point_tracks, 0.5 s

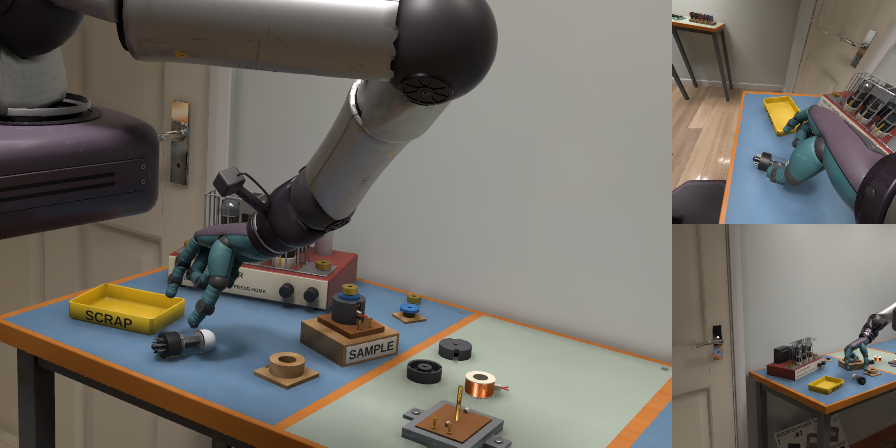R -186 96 1179, -52 85 9, -49 -38 79, 41, tips 15 8 124, 15 85 125, 7 43 74, -10 40 66, -22 40 59. Camera 473, 7 -96 -26
0: (233.4, 217.7, 1.168)
1: (192.9, 312.1, 1.155)
2: (174.8, 290.0, 1.203)
3: (0.015, 0.008, 0.124)
4: (0.015, 0.085, 0.125)
5: (0.007, 0.043, 0.074)
6: (-0.010, 0.040, 0.066)
7: (-0.022, 0.040, 0.059)

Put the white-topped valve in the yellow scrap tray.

0: (231.3, 227.0, 1.170)
1: (191.1, 321.5, 1.156)
2: (172.6, 299.1, 1.204)
6: (-0.010, 0.040, 0.065)
